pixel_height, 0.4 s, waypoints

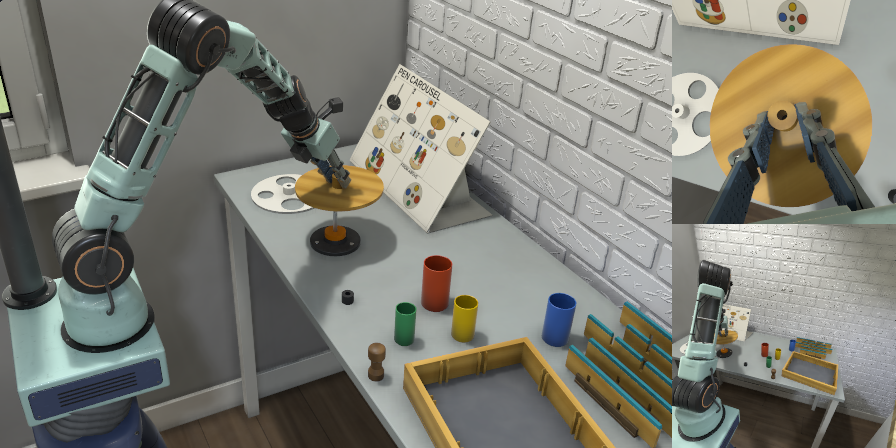R -1 778 1438, 34 84 42, 78 -1 -62, 30. Base. Camera 958, 0 53 85, 100 0 0

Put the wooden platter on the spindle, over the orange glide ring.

R332181164500498501493 B500500500
